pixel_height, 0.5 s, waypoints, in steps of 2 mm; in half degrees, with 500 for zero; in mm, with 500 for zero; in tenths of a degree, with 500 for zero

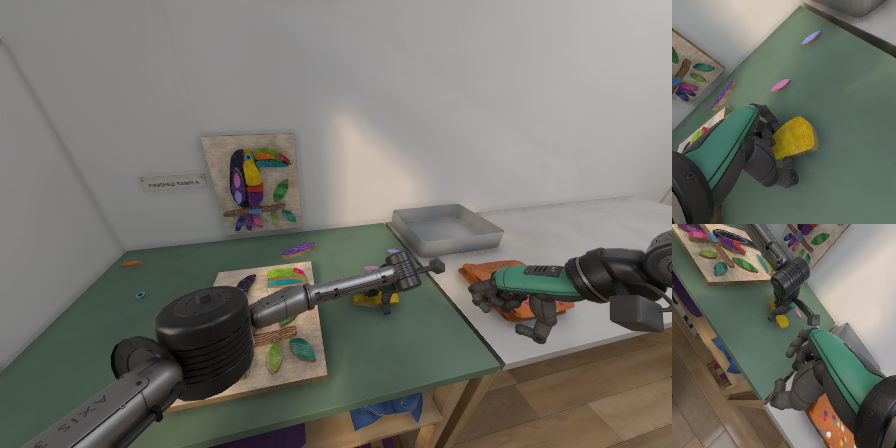R 283 339 257, 0 100 0, -61 0 79, 23, tips 17 21 107, 16 73 107, 6 43 74, -10 41 66, -21 39 59. L 112 486 439, -1 100 -1, 28 -1 -96, 26, tips 16 -18 107, 17 -75 107, 6 -44 72, -10 -40 64, -21 -39 57. Base. Camera 1288, 0 48 88, 100 1 0

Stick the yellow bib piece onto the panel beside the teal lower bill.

R500322474500500500501t500500500i500500500m500500499r500500500l500500500 L377298405500500500485t500495499i501504500m500500494r500499495l500499496
